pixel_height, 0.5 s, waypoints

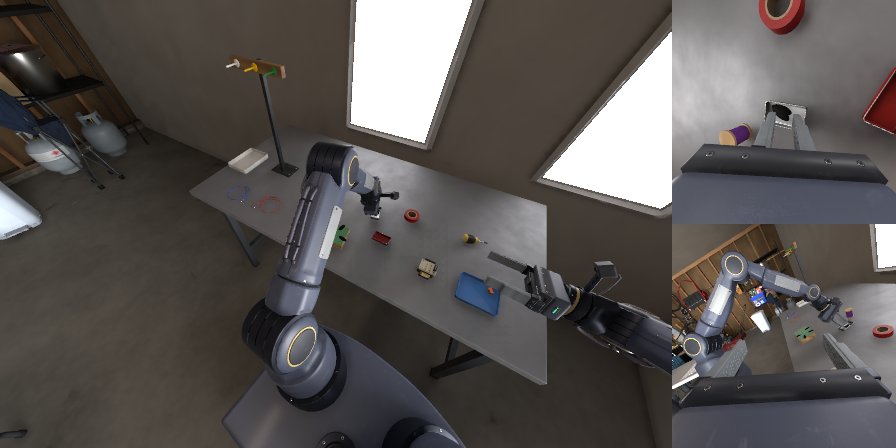R 356 454 248, -81 7 59, 57 36 74, 110. L 170 697 659, 29 90 34, -23 41 -88, 24. Camera 736, 0 77 64, 100 0 0

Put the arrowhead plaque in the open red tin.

R493267282500500500500 L364209088490463491491
